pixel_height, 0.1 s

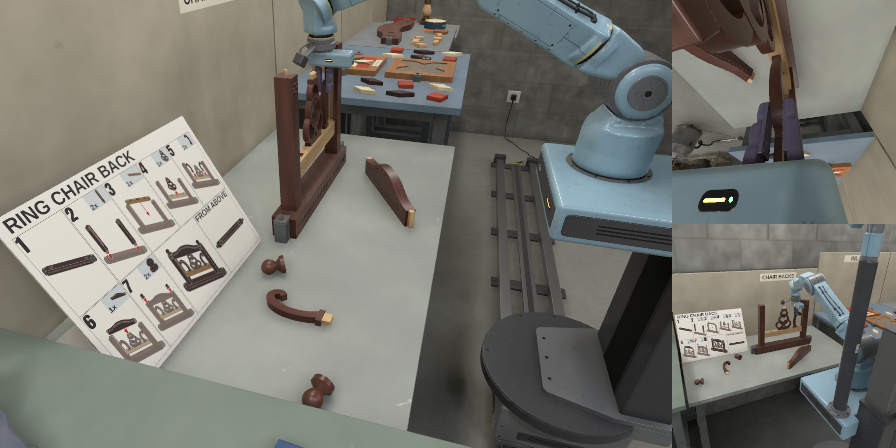R -31 323 1159, 2 100 4, -96 0 28, 13. Base. Camera 573, 1 53 85, 100 -1 0

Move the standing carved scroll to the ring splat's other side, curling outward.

R321082259500500500488
